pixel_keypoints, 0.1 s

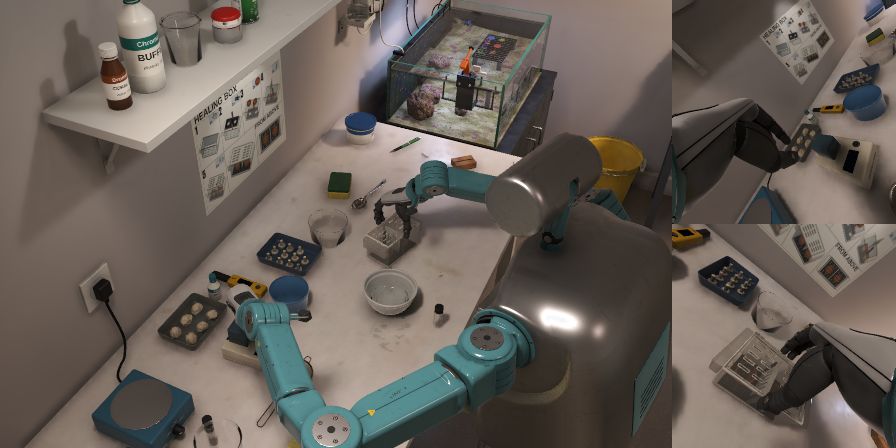R 149 6 1889, 0 78 62, -74 -42 53, 75, tips 16 0 124, 21 89 126, 4 90 126. L -194 197 1486, -16 55 82, 50 76 -42, 6, tips 15 -32 124, 15 -62 125, 6 -43 74. Base. Camera 1288, -2 -77 -63

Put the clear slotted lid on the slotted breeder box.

R557448500567512502544494497t499505500i500497500m500499500 L410599500408645501405634499t500499500i500500500m500500500 B500500500
